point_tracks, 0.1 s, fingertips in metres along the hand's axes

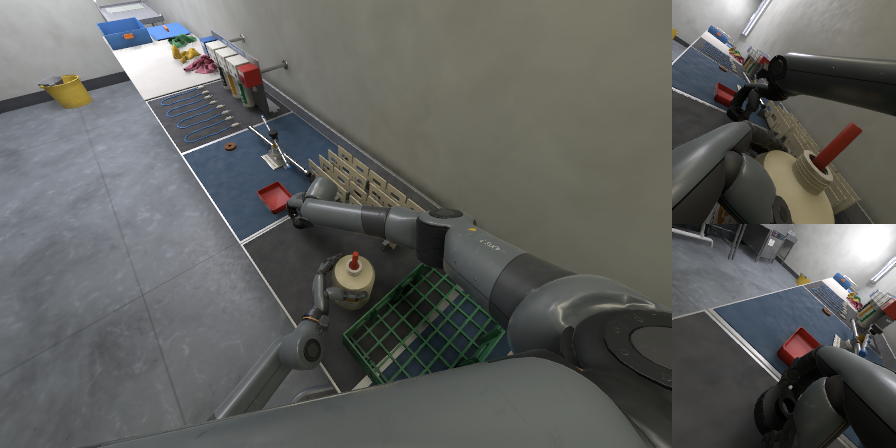R -124 -16 869, 0 60 80, -72 -55 42, 47, tips 17 15 124, 26 78 125, 6 77 125, -13 42 57. L 35 133 666, 82 -28 49, 53 68 -51, 96, tips 18 20 118, 28 -99 125, 6 -104 125, -18 -102 122. Base. Head -10 53. Camera 1562, 0 -60 -80
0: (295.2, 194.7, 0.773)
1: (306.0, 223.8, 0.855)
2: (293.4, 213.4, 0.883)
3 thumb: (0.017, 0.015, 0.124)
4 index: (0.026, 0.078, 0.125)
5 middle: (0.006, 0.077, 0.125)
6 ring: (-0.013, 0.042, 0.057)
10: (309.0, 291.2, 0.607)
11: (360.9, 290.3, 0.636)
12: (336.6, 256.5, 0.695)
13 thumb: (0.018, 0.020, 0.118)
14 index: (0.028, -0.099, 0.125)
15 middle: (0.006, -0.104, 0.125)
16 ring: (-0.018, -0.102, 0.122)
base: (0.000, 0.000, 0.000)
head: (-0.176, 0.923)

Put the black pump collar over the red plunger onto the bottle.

0: (294.1, 188.0, 0.748)
1: (304.5, 216.9, 0.834)
2: (293.2, 209.7, 0.854)
3 thumb: (0.019, 0.035, 0.121)
4 index: (0.025, 0.067, 0.124)
5 middle: (0.006, 0.067, 0.122)
10: (309.1, 291.3, 0.607)
11: (360.3, 289.4, 0.638)
12: (337.2, 257.2, 0.694)
13 thumb: (0.016, 0.012, 0.121)
14 index: (0.029, -0.091, 0.126)
15 middle: (0.007, -0.093, 0.126)
16 ring: (-0.019, -0.099, 0.123)
head: (-0.174, 0.922)
